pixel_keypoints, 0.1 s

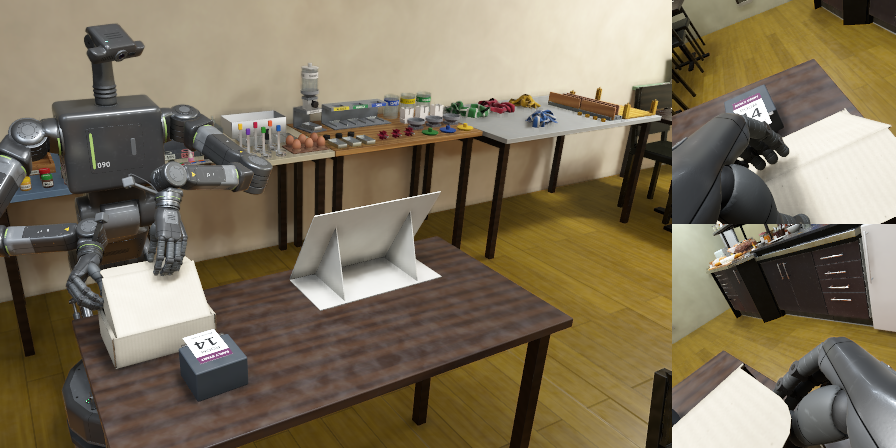R -560 181 1460, 67 69 -26, -56 25 -79, 0, tips 15 39 124, 21 54 125, 4 52 126, -12 48 121, -27 50 109. L -445 97 1499, -32 92 21, -51 -36 78, 60, tips 13 -10 125, 21 -85 125, 4 -85 125, -12 -85 122, -27 -88 109. Base. Camera 885, 3 -92 -40

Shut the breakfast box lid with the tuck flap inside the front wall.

R239558500271608502262614498t505515495i499491497m500498499r500500500l500500500 L332490498314546501324569498t499502500i500500500m500500500r500500500 B500500500
